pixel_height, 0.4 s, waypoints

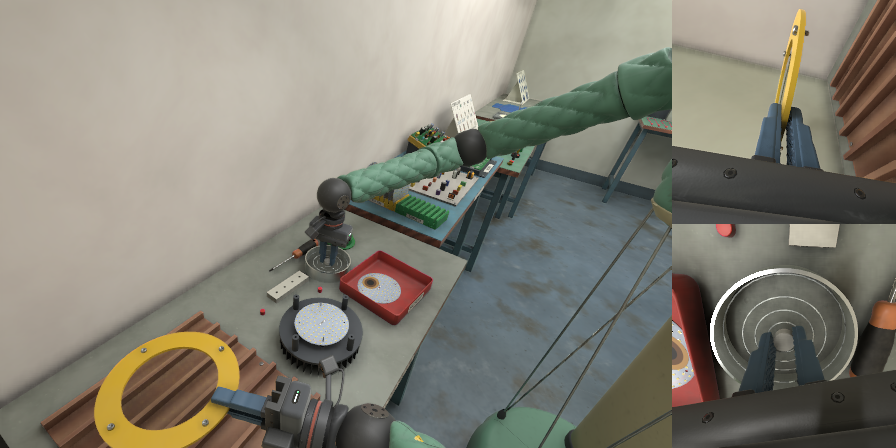R 35 626 798, 0 100 0, -92 0 39, 19. L -114 484 282, -97 1 22, 1 100 0, 7. Base. Camera 658, 5 53 84, 100 -9 0

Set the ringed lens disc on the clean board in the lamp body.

R328241098500500500495 L222399175500500501493 B500500500
